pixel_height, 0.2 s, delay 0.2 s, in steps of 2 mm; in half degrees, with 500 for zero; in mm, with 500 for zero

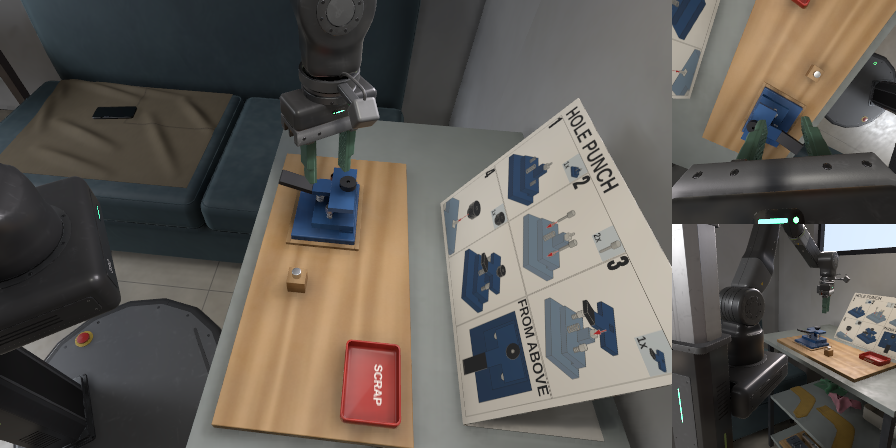R -1 371 412, 0 100 -1, -87 0 -49, 44. Camera 1346, 2 77 64, 100 -3 0

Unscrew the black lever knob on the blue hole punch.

R351153468501536499500
